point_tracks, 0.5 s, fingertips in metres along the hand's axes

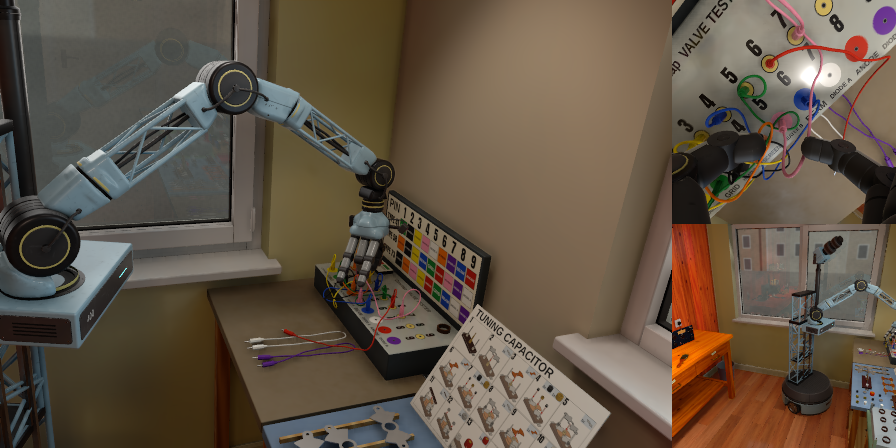R 91 132 1642, -5 97 25, -43 21 -88, 32, tips 0 -29 158, 30 124 157, 0 26 160, -30 122 160. Base. Camera 1631, 8 -93 -35
0: (370.3, 228.8, 1.612)
1: (371.3, 267.9, 1.665)
2: (364.0, 273.1, 1.619)
3 thumb: (0.000, -0.029, 0.158)
4 index: (0.030, 0.124, 0.157)
5 middle: (0.000, 0.026, 0.160)
6 ring: (-0.030, 0.122, 0.160)
base: (0.000, 0.000, 0.000)

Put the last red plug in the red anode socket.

0: (329.3, 240.8, 1.594)
1: (331.4, 280.5, 1.643)
2: (324.1, 285.1, 1.605)
3 thumb: (0.000, -0.025, 0.158)
4 index: (0.030, 0.125, 0.157)
5 middle: (0.000, 0.019, 0.159)
6 ring: (-0.030, 0.124, 0.157)
